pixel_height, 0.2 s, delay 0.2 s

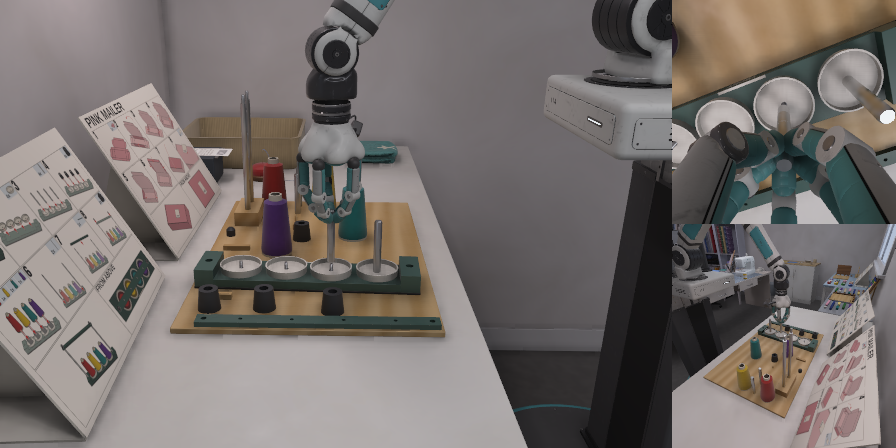R -6 337 957, 0 100 0, 20 0 -98, 8, tips 0 -12 146, 11 -4 147, 7 10 146, -7 10 146, -11 -4 147. Base. Camera 471, 0 35 94, 100 -1 0

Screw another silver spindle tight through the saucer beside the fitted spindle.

R331215127500500500492t500510495i484505491m491487491r509488491l515506491 B500500500
